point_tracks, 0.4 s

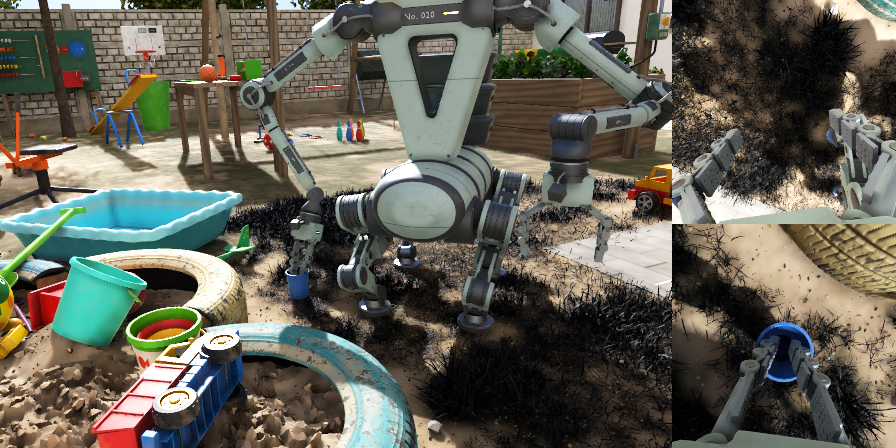R -116 152 1504, -21 98 -4, -78 -15 61, 29. L 429 63 955, 4 96 29, -92 -8 39, 116. Camera 659, -4 -96 -29
0: (305.1, 234.5, 1.509)
1: (302.6, 275.1, 1.490)
2: (290.7, 271.7, 1.519)
10: (565.1, 194.9, 0.920)
11: (521.5, 252.2, 0.982)
12: (599.1, 259.5, 0.929)

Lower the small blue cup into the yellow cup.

0: (303.6, 211.2, 1.487)
1: (301.1, 252.1, 1.468)
2: (289.0, 249.2, 1.497)
10: (565.1, 195.0, 0.920)
11: (521.5, 252.3, 0.982)
12: (599.1, 259.6, 0.929)
